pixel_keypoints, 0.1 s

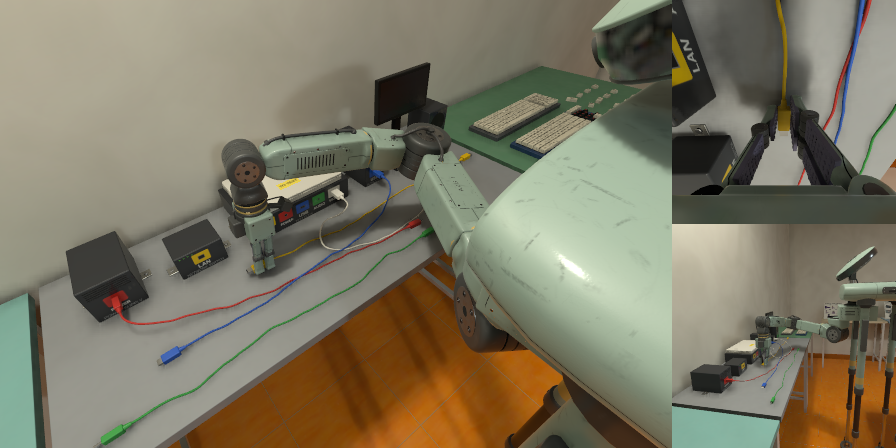R -166 82 760, -1 77 64, 57 53 -63, 15. Base. Camera 591, -6 -74 -67

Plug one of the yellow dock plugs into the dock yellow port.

R415482481422541479425550490 B500500500
